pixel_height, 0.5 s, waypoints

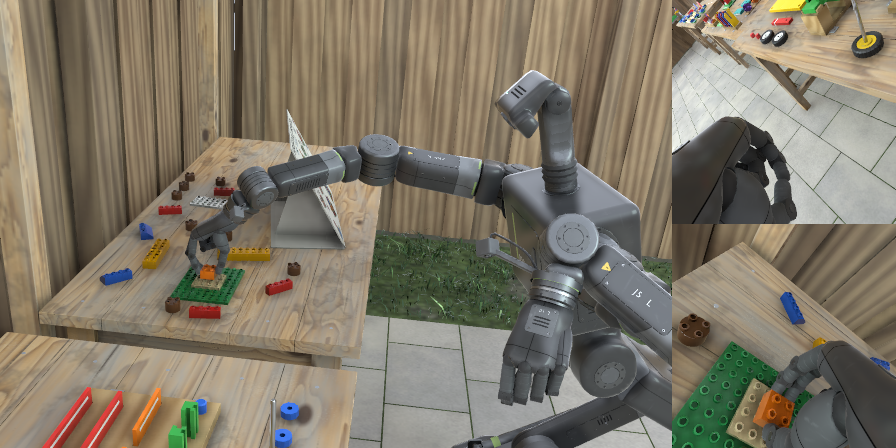R -244 680 1348, -1 100 -2, -99 0 12, 26, tips 15 24 124, 24 65 126, 6 66 125, -10 43 56, -22 41 51. L 270 542 733, 0 100 0, 46 0 89, 0, tips 16 -40 106, 20 -52 107, 7 -44 67, -10 -41 60, -21 -40 55. Base. Camera 724, 2 38 92, 100 -6 0

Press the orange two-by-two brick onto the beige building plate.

R207270036499501501485t502526492i497486496m500489496r500499500l500500500 L512400182500500500501t501499499i500501499m500500500r500499500l500500500
